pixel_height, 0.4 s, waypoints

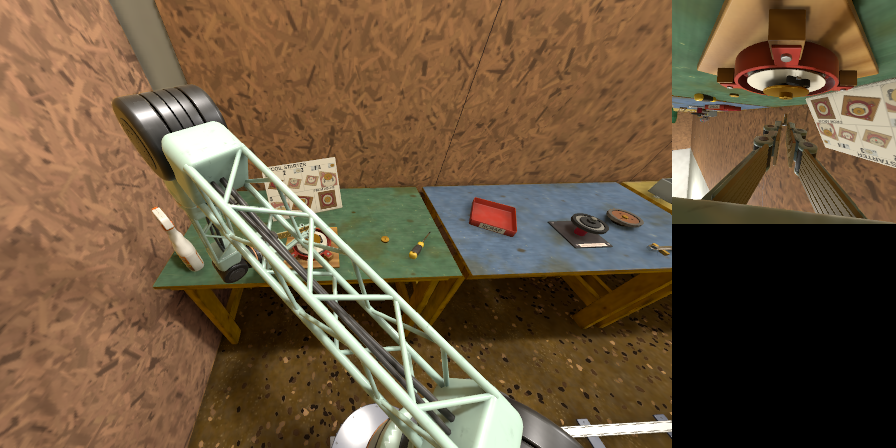R -113 669 674, 68 21 70, -70 -11 71, 10. Camera 794, 0 69 73, 100 0 0

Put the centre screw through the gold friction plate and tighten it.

R307233104494494489490
